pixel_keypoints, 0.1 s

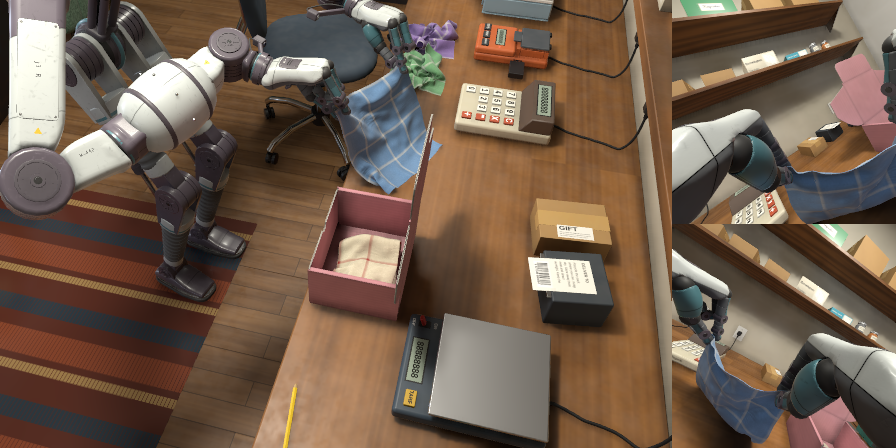R 9 -240 1290, 59 63 50, 75 -20 -63, 0, tips 21 46 154, 25 65 155, 9 56 79. L 148 -357 1390, 42 86 28, -64 6 76, 0, tips 21 -47 154, 25 -64 155, 9 -55 79. Base. Camera 1743, 0 -66 -75

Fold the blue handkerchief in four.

R471241498502311498509306497t502518493i503482493m500500500 L557173488571254488577252487t502480493i503519492m500500500 B500500500
